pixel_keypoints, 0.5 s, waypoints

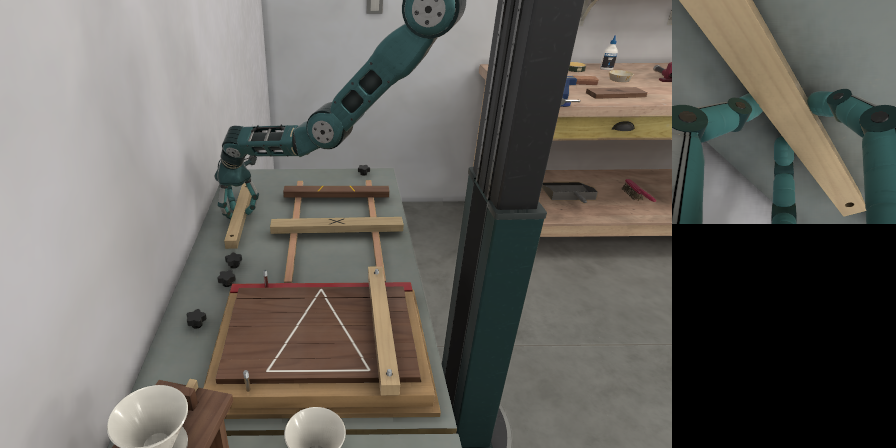R -285 -42 1455, 0 86 52, 51 44 -74, 41, tips 0 -28 153, 27 15 153, -25 14 153. Base. Camera 739, -1 -86 -52

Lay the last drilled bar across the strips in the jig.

R396420500398472496404482505t500511494i482489491m516491491 B500500499
